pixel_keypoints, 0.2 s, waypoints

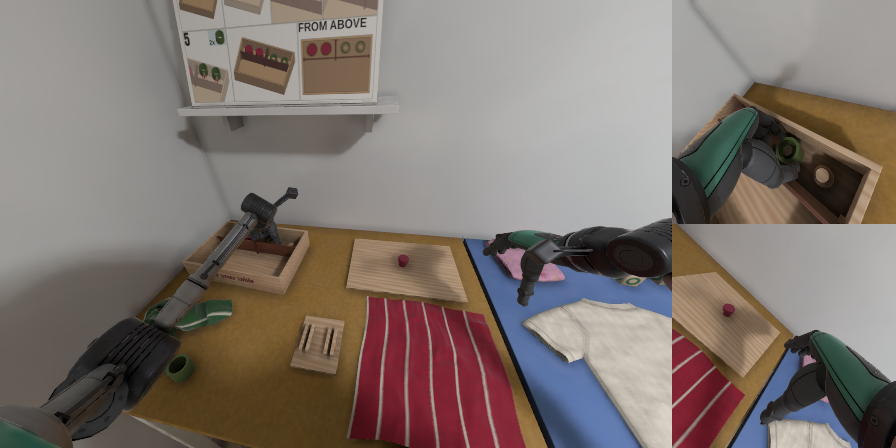R 346 100 458, 2 74 67, -2 -67 74, 96, tips 15 -12 123, 21 106 124, 4 106 125, -13 107 122, -28 104 102. L -203 54 724, 19 72 67, 68 40 -61, 25, tips 17 -19 124, 15 -74 125, 7 -45 63, -10 -43 56, -22 -42 51. Base. Head 14 26. Camera 491, -4 -81 -58

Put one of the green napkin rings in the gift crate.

R702509500t500500500i500500500r500500500l500500500 L421482500441529495432518505t496507500i500491500m500500500r500500500l500500500
